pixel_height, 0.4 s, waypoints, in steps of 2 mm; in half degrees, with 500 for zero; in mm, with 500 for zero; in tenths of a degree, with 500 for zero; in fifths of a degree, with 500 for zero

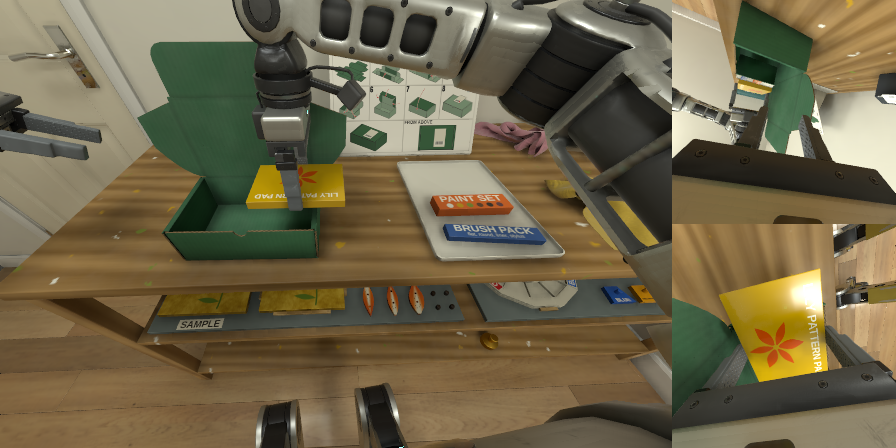R -62 218 311, 0 100 -1, 2 -1 -100, 105. L -374 154 316, 86 42 29, -32 0 95, 44. Base. Head -8 46. Camera 1143, 0 72 69, 100 0 0

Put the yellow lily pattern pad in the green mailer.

R254200438501500501493 L081141494500500500500 B500500500
